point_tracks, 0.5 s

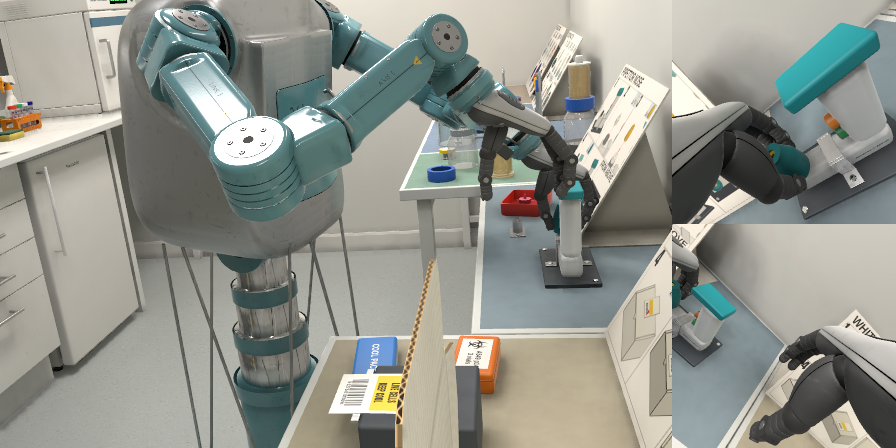R 250 -48 963, 11 95 29, 98 -6 -18, 80, tips 15 -1 125, 24 94 126, 7 94 126. L 382 -5 1204, 11 95 29, -99 9 10, 30, tips 15 -23 124, 24 -68 125, 6 -68 125. Base. Camera 450, -11 -95 -29
0: (518.8, 97.0, 0.929)
1: (484.2, 189.9, 0.972)
2: (561.4, 184.4, 0.954)
3: (0.015, -0.001, 0.125)
4: (0.024, 0.094, 0.126)
5: (0.007, 0.094, 0.126)
10: (562.8, 149.4, 1.169)
11: (549.3, 221.4, 1.206)
12: (579.8, 218.8, 1.201)
13: (0.015, -0.023, 0.124)
14: (0.024, -0.068, 0.125)
15: (0.006, -0.068, 0.125)
base: (0.000, 0.000, 0.000)

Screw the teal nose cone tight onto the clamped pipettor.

0: (518.9, 97.1, 0.929)
1: (484.4, 190.0, 0.972)
2: (561.4, 184.6, 0.954)
3: (0.015, 0.000, 0.125)
4: (0.024, 0.094, 0.125)
10: (563.2, 150.1, 1.169)
11: (556.9, 218.3, 1.220)
12: (571.3, 223.1, 1.189)
13: (0.018, -0.058, 0.111)
14: (0.022, -0.051, 0.120)
15: (0.006, -0.052, 0.119)
